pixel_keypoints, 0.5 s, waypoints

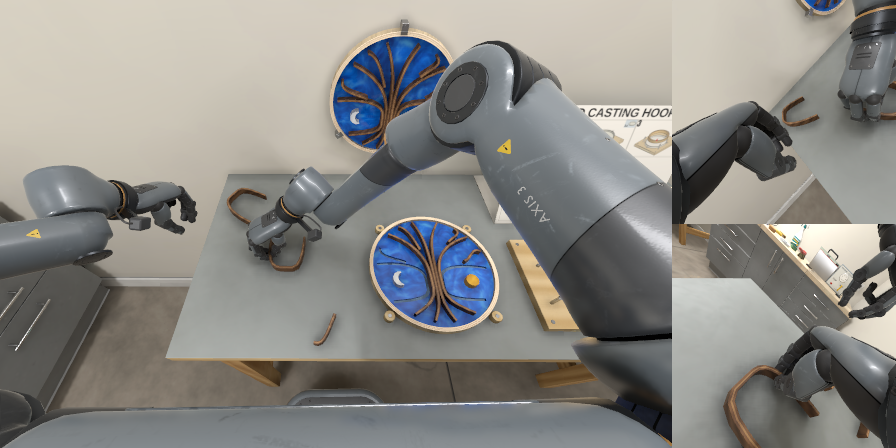R -165 72 672, -7 60 79, -97 14 -19, 0, tips 17 38 123, 24 56 125, 6 54 124, -13 40 60. L -334 -4 591, 0 59 81, -25 78 -57, 15, tips 17 -31 124, 25 -62 125, 6 -62 124, -13 -41 67. Base. Camera 608, 0 -59 -81

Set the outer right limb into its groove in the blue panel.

R424491476434536479429537481t504526488i499485493m500488494r500501497 L318438500342507497353485503t499500500i501500500r500500500 B500500500
